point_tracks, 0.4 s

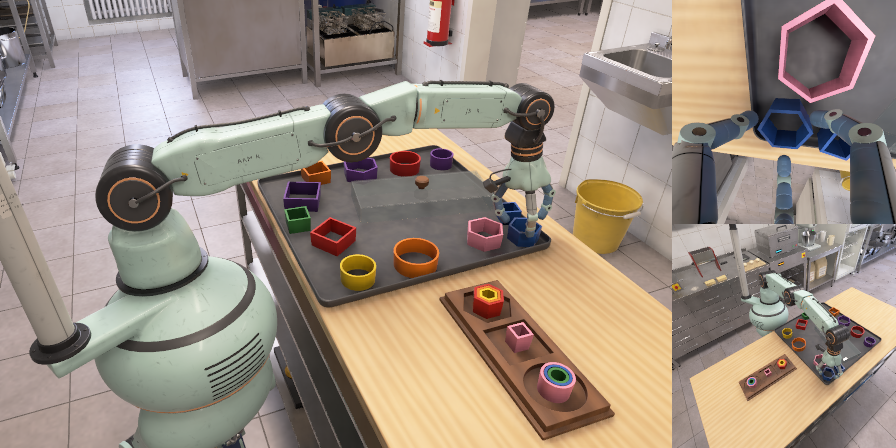R 400 -8 1164, 16 85 50, 9 -52 85, 67, tips 0 -41 146, 36 21 146, -36 21 146. Base. Camera 705, -1 -83 -56
0: (525.4, 168.0, 1.103)
1: (528.9, 230.2, 1.127)
2: (520.5, 208.9, 1.201)
3: (0.000, -0.041, 0.146)
4: (0.036, 0.021, 0.146)
5: (-0.036, 0.021, 0.146)
base: (0.000, 0.000, 0.000)

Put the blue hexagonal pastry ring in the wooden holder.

0: (524.9, 174.8, 1.112)
1: (526.8, 233.2, 1.146)
2: (520.8, 217.7, 1.199)
3: (0.000, -0.034, 0.146)
4: (0.029, 0.016, 0.147)
5: (-0.029, 0.017, 0.146)
